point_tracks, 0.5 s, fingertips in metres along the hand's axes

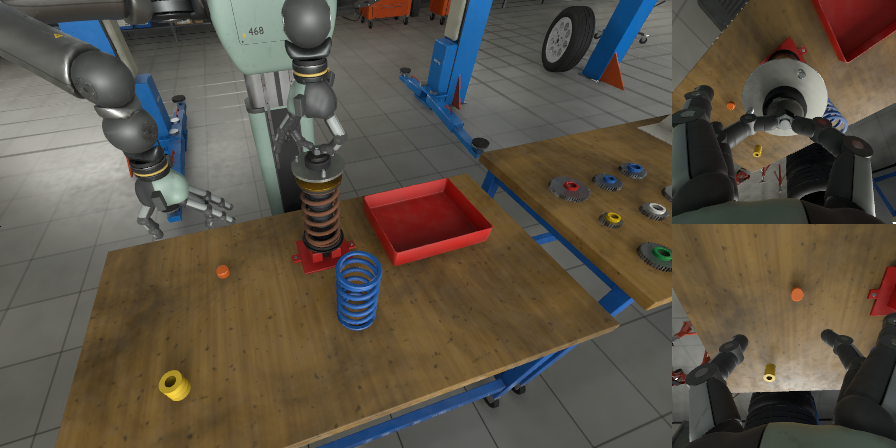R -334 7 673, 1 70 72, 95 -23 21, 86, tips 0 -53 145, 23 103 129, 0 51 147, -23 103 129. L -41 -152 641, 2 70 71, 91 29 -31, 13, tips 0 17 128, 23 -83 143, 0 -14 130, -23 -83 143. Base. Camera 686, -2 -70 -72
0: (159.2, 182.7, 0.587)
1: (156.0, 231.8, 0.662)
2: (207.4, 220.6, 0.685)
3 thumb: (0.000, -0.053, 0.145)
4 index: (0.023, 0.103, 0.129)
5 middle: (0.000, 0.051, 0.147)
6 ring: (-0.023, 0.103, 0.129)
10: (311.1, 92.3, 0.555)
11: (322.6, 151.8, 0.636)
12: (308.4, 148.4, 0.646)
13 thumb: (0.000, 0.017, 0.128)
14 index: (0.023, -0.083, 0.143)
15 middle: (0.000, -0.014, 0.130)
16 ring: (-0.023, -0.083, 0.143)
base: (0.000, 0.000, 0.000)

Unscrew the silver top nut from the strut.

0: (159.2, 182.8, 0.587)
1: (155.8, 232.0, 0.662)
2: (207.7, 220.7, 0.685)
4 index: (0.023, 0.102, 0.129)
5 middle: (0.000, 0.052, 0.147)
6 ring: (-0.023, 0.102, 0.129)
10: (311.3, 92.6, 0.555)
11: (319.2, 148.3, 0.646)
12: (311.8, 152.1, 0.637)
13 thumb: (0.000, 0.006, 0.122)
14 index: (0.023, -0.077, 0.145)
15 middle: (0.000, 0.004, 0.119)
16 ring: (-0.023, -0.077, 0.145)
